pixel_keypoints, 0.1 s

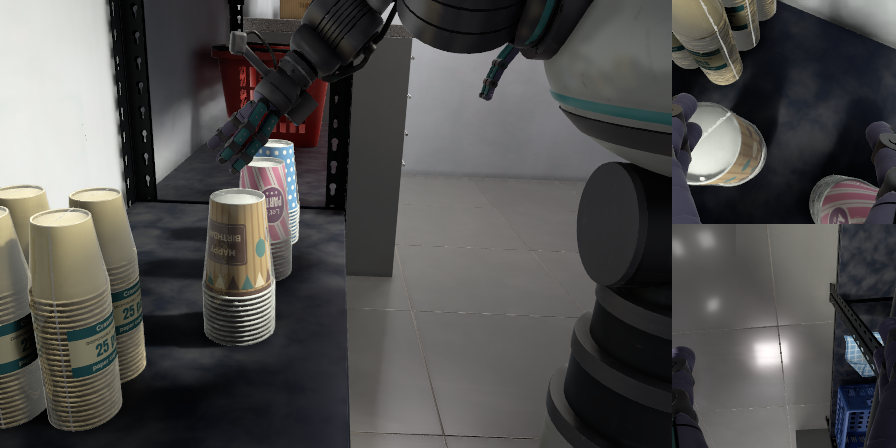R 223 -151 632, -4 94 34, -100 -4 -1, 83, tips 0 -50 96, 8 49 97, -8 49 97. L -111 -73 539, -68 73 -1, -36 -32 88, 81, tips 0 47 96, 8 -46 97, -8 -45 97. Camera 290, 4 -94 -34

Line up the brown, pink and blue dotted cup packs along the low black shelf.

R708140500 L482258509386379485426410489t500500500i500500500
